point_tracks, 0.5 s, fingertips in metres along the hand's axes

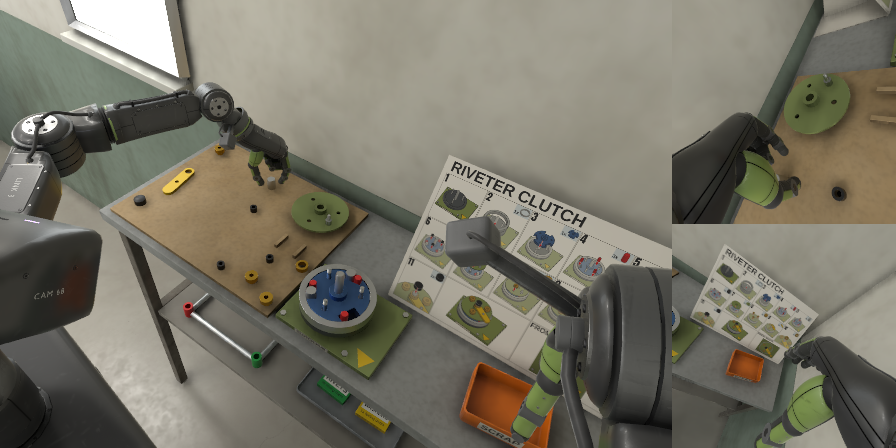R 187 131 389, -7 71 70, 67 -49 56, 96, tips 15 -12 123, 21 106 124, 4 106 125, -13 107 122, -28 104 102. L -149 -102 1036, -7 71 70, -97 11 -20, 18, tips 15 -24 124, 16 -70 125, 7 -44 74, -10 -40 66, -21 -39 60. Base. Camera 736, 7 -71 -70
0: (625.0, 291.8, 0.305)
1: (523.1, 425.3, 0.357)
2: (577.7, 333.6, 0.421)
3 thumb: (0.015, -0.012, 0.123)
4 index: (0.021, 0.106, 0.124)
5 middle: (0.004, 0.106, 0.125)
6 ring: (-0.013, 0.107, 0.122)
7 little: (-0.028, 0.104, 0.102)
10: (268.3, 134.2, 0.952)
11: (261.9, 179.5, 1.032)
12: (278.4, 178.0, 1.040)
13 thumb: (0.015, -0.024, 0.124)
14 index: (0.016, -0.070, 0.125)
15 middle: (0.007, -0.044, 0.074)
16 ring: (-0.010, -0.040, 0.066)
17 little: (-0.021, -0.039, 0.060)
base: (0.000, 0.000, 0.000)

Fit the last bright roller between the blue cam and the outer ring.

0: (625.6, 291.9, 0.305)
1: (523.4, 425.4, 0.357)
2: (577.9, 333.7, 0.421)
10: (264.9, 126.3, 0.980)
11: (258.7, 170.5, 1.060)
12: (274.6, 169.7, 1.067)
15 middle: (0.007, -0.044, 0.075)
